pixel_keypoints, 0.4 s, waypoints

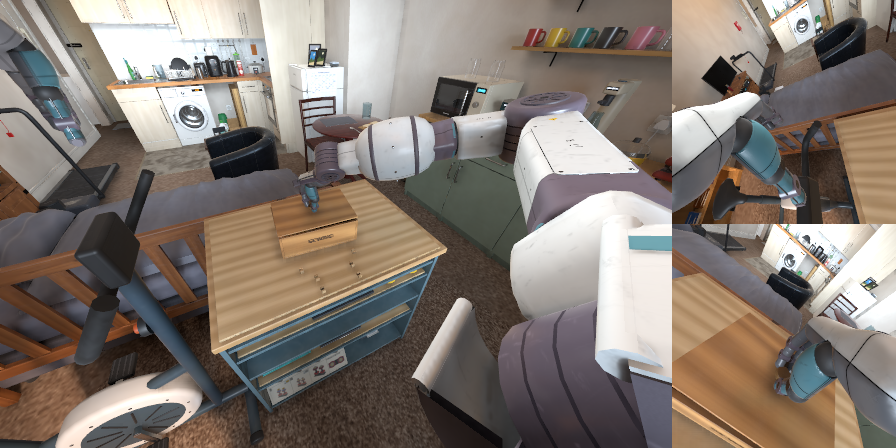R -88 -71 821, 0 71 70, -46 -62 64, 17, tips 22 38 153, 34 75 155, 8 74 154. L -490 -179 411, 0 76 65, 73 44 -52, 119, tips 22 14 152, 30 -130 154, 6 -130 154. Camera 619, 0 -76 -64

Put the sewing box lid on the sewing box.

R471429494475474500473469489t503522493i498489496m500490495 L172228497
